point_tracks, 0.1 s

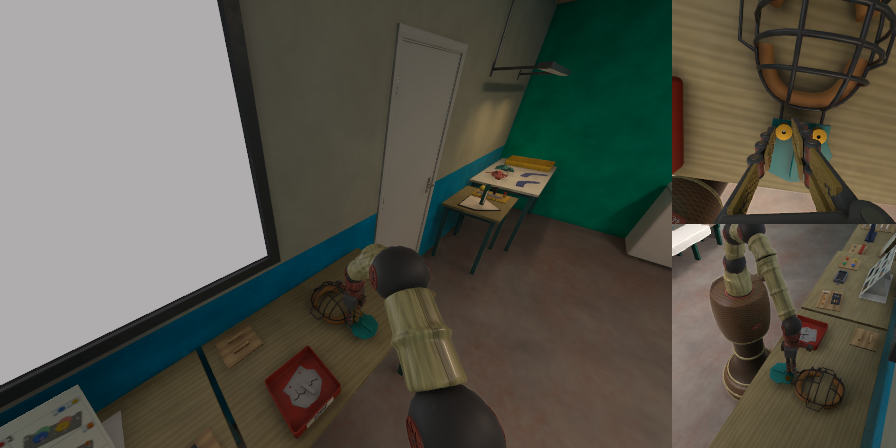R 72 417 980, -1 86 51, 56 -42 71, 25. Base. Camera 1770, 0 -86 -51
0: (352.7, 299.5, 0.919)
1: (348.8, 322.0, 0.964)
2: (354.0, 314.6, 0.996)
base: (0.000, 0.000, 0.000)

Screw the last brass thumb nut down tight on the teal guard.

0: (352.6, 299.4, 0.919)
1: (345.7, 321.0, 0.969)
2: (356.7, 315.4, 0.993)
